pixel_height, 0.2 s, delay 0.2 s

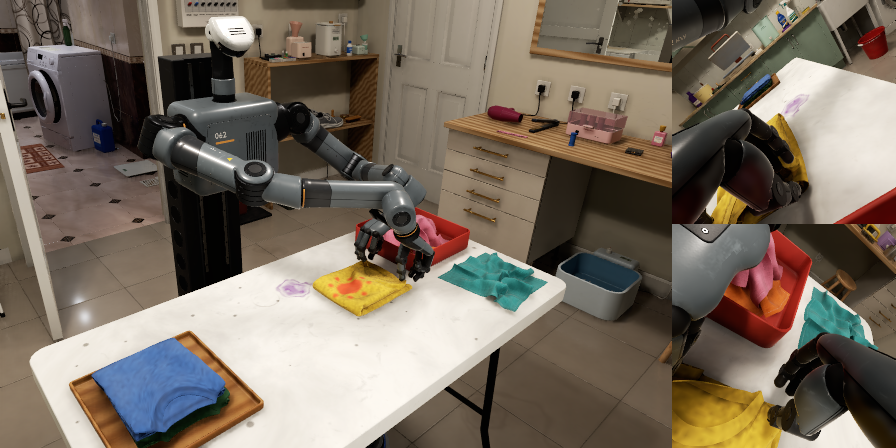R 218 696 1158, -14 99 -10, 83 17 53, 22, tips 17 28 123, 25 66 124, 6 66 125, -13 40 67. L 112 696 1256, -19 97 -17, 70 25 66, 22, tips 17 -28 124, 25 -66 125, 6 -66 125, -13 -40 67. Base. Camera 735, 2 43 90, 100 -4 0

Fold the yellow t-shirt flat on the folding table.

R411268050505502493502t500499500i500500500m500501500r500500500 L369249051507500492502t500501500i500500500m500500500r500500500
